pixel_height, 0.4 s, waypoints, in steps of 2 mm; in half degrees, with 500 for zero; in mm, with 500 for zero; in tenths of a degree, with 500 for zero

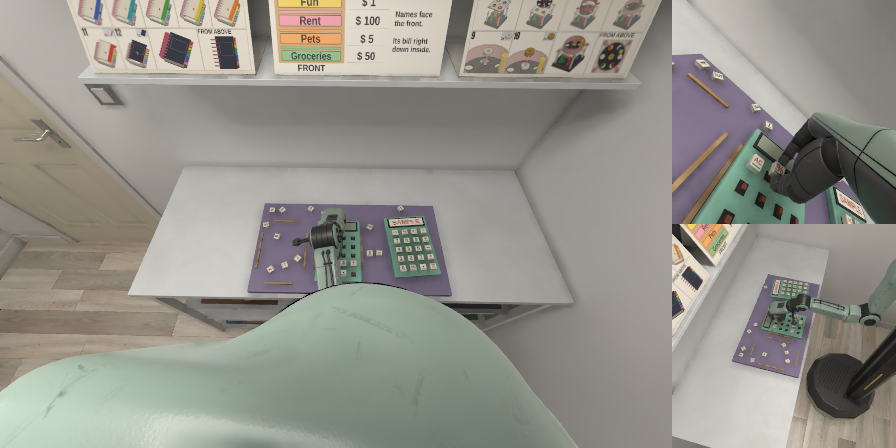R -8 835 482, 15 99 8, 6 -9 99, 8, tips 21 37 149, 21 74 150, 8 54 76, -14 52 68. Base. Camera 1754, 0 85 53, 100 0 0

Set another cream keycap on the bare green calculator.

R333234452500501500492t500502499i501496500m500500501r500500500 B500500500
